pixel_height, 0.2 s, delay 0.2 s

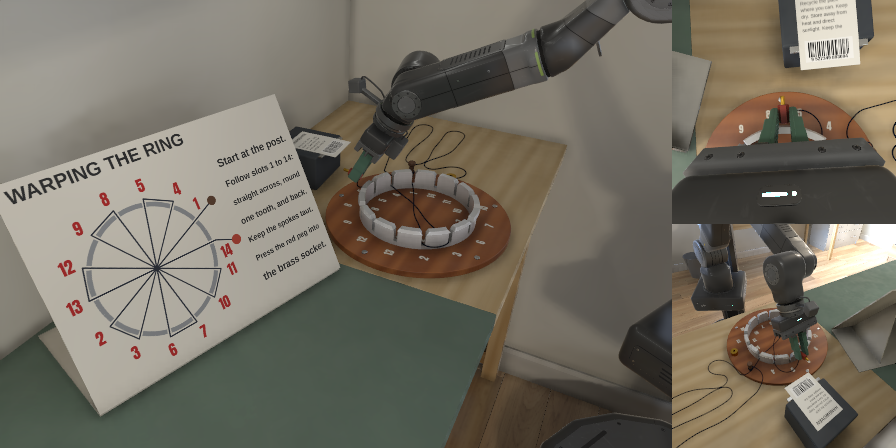R 47 528 962, -41 89 19, 43 0 90, 15. Camera 598, 1 56 83, 100 -1 0

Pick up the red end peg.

R391181064499501498485
